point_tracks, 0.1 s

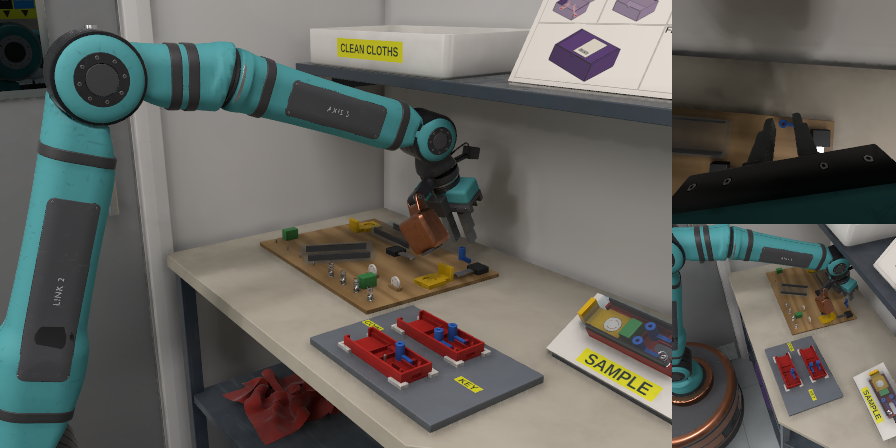R 239 20 1299, 38 78 50, 74 7 -67, 25. Camera 482, -2 -95 -31
0: (442.6, 182.5, 1.238)
1: (451.5, 232.8, 1.314)
2: (472.0, 234.8, 1.284)

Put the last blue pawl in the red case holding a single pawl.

0: (443.6, 183.4, 1.238)
1: (450.7, 234.0, 1.313)
2: (471.5, 236.0, 1.284)
